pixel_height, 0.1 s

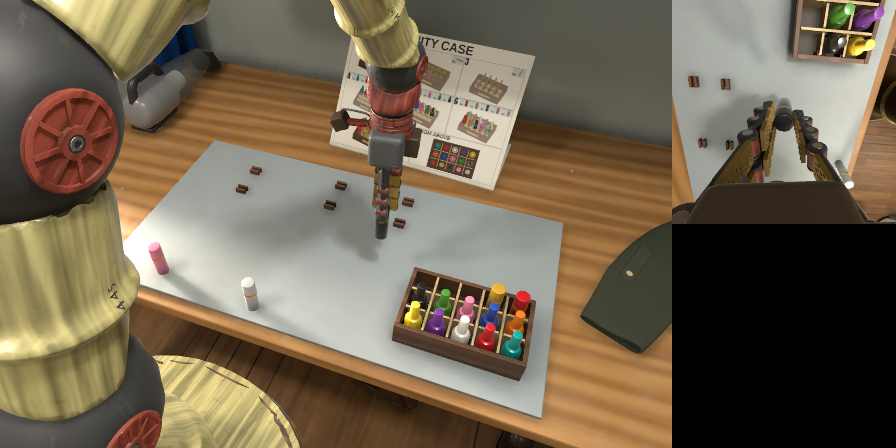R 76 636 655, -1 100 1, -24 1 -97, 22. Base. Camera 820, -1 72 69, 100 1 0

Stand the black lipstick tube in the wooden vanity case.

R411217184499504499478 B500500500
